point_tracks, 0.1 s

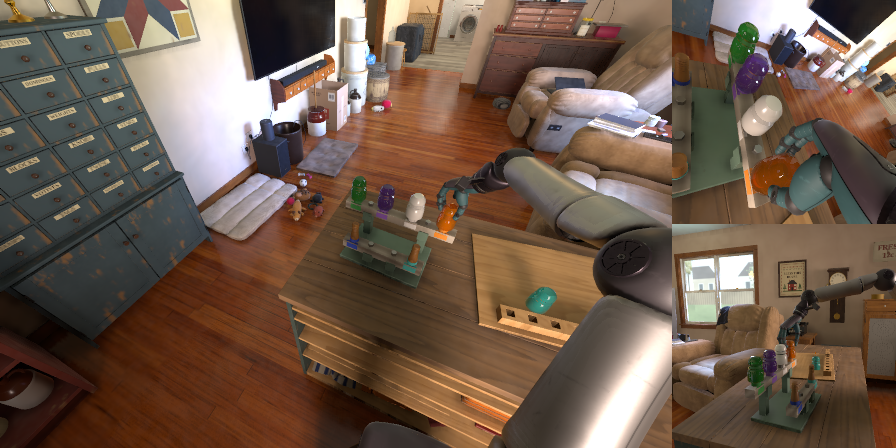R 336 -40 782, 1 74 67, -34 -63 70, 40, tips 13 18 124, 25 70 125, 6 75 126, -10 43 56, -22 42 51. Base. Camera 735, 0 -72 -69
0: (460.4, 174.8, 0.702)
1: (454.5, 215.7, 0.762)
2: (441.7, 203.8, 0.803)
3: (0.013, 0.018, 0.124)
4: (0.025, 0.070, 0.125)
5: (0.006, 0.075, 0.126)
6: (-0.010, 0.043, 0.056)
7: (-0.022, 0.042, 0.051)
base: (0.000, 0.000, 0.000)

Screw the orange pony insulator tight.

0: (460.6, 174.7, 0.702)
1: (453.1, 214.2, 0.766)
2: (443.4, 205.1, 0.798)
3: (0.016, 0.024, 0.123)
4: (0.024, 0.068, 0.124)
5: (0.006, 0.072, 0.125)
7: (-0.021, 0.041, 0.051)
